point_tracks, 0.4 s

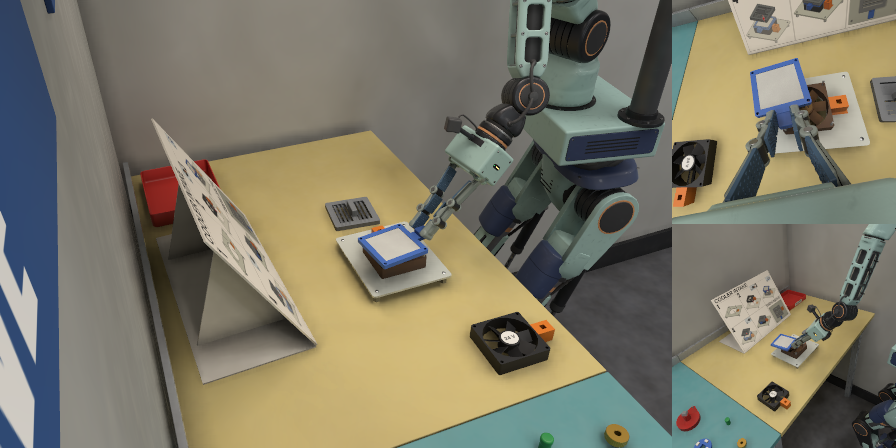R 162 -1 1091, -59 79 16, -47 -50 73, 21. Base. Camera 741, -2 -82 -57
0: (466.2, 169.1, 1.072)
1: (431.4, 228.4, 1.077)
2: (418.4, 217.1, 1.106)
base: (0.000, 0.000, 0.000)

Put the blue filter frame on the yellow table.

0: (446.0, 195.4, 1.012)
1: (417.5, 261.3, 1.009)
2: (407.5, 255.9, 1.021)
